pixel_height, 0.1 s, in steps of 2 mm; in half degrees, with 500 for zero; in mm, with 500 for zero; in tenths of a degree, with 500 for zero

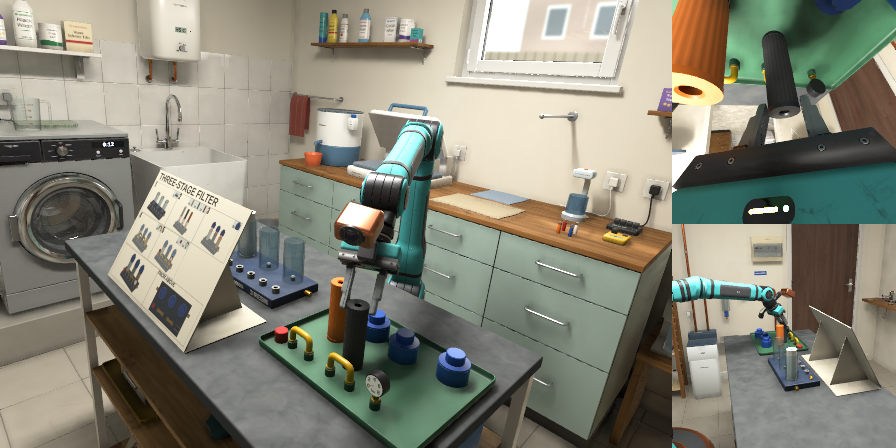R 71 386 709, -19 81 -56, 95 0 -31, 44. Base. Camera 1378, 2 31 95, 100 -7 0

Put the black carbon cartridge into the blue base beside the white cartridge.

R358304496500500500486 B500500500
